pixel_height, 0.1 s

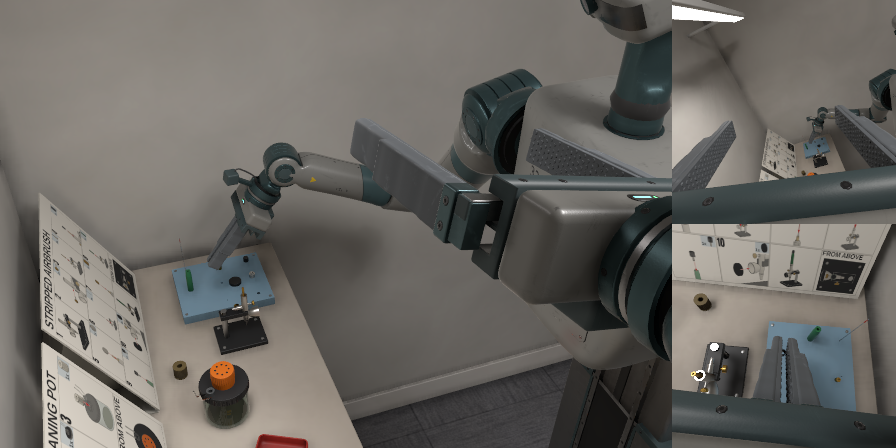R -253 943 1174, -57 81 -16, -27 0 96, 6. L 83 236 413, -39 16 91, 91 24 34, 128. Base. Camera 1078, 0 59 81, 100 0 0

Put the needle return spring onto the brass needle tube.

R228262167500514500494 L461146842500500500500 B500500500
